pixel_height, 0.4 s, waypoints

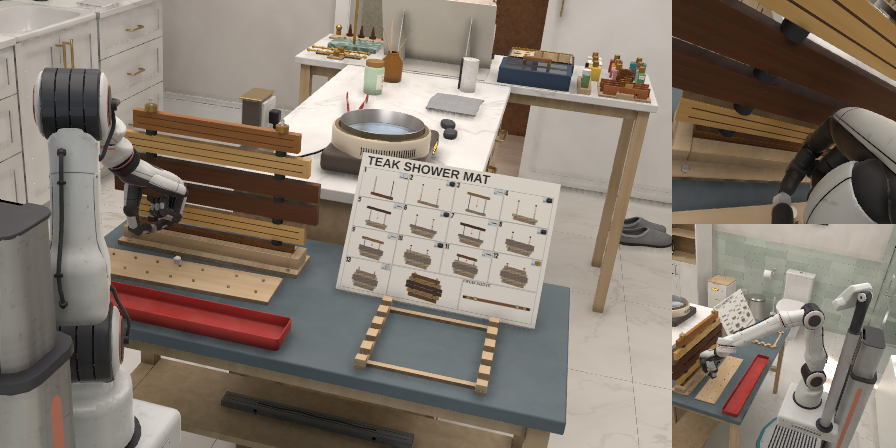R -336 783 1636, 0 100 0, 72 0 69, 1, tips 24 50 154, 26 82 156, 9 64 90, -14 60 80, -31 59 72. Base. Camera 856, 3 41 91, 100 -7 0

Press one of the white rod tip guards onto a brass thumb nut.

R148189172500479500499t501509496i501491496m500500499r500501499l501500500 B500500500
